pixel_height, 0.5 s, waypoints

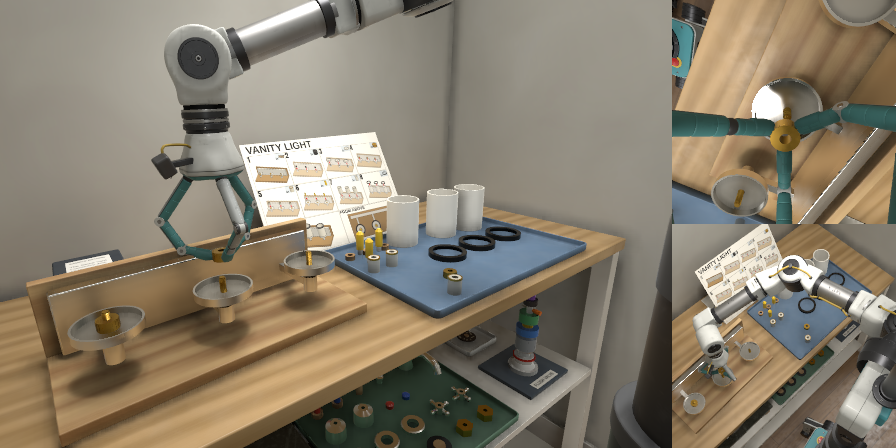R -173 242 555, 0 100 0, -58 0 81, 21, tips 0 -16 166, 16 9 166, -15 9 166. Base. Camera 369, -1 30 95, 100 3 0

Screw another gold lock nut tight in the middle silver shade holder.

R222284107500487500486t500507497i490494494m511495494 B500500500
